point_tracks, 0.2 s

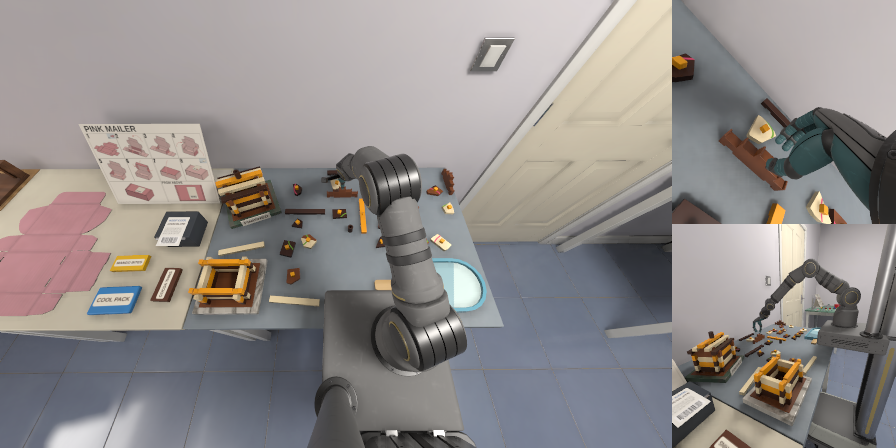R 25 -160 883, 0 53 85, -1 -85 53, 22, tips 12 22 105, 18 56 105, 3 56 105. Base. Head 0 58. Camera 745, 0 -53 -85
0: (342.2, 159.0, 0.782)
1: (341.4, 186.5, 0.872)
2: (341.1, 178.4, 0.895)
3: (0.012, 0.022, 0.105)
4: (0.018, 0.056, 0.105)
5: (0.003, 0.056, 0.105)
base: (0.000, 0.000, 0.000)
head: (0.000, 1.014)

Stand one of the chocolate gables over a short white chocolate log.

0: (342.1, 159.8, 0.784)
1: (341.4, 187.1, 0.875)
2: (341.1, 179.0, 0.898)
